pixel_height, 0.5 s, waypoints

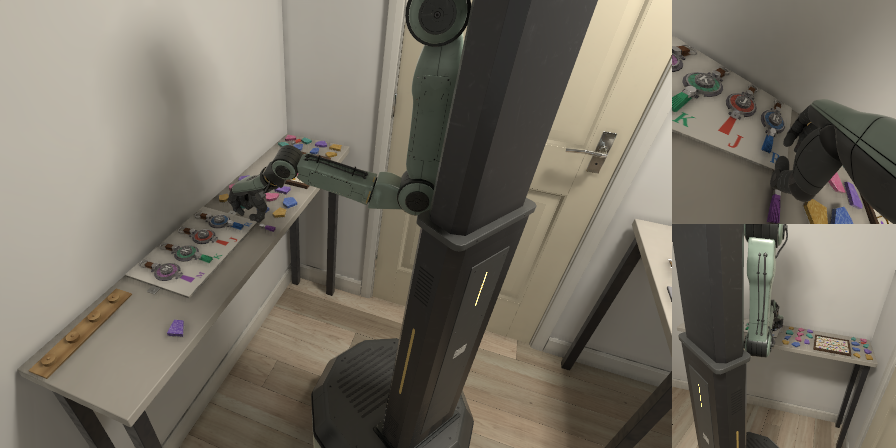R -241 750 1013, -8 100 3, -85 -8 51, 10, tips 22 36 129, 24 77 130, 8 53 89, -13 48 80. Base. Camera 787, 2 60 80, 100 -3 0

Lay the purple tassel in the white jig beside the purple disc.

R252217034502434498499t500500500i500500500m499500500r500500500
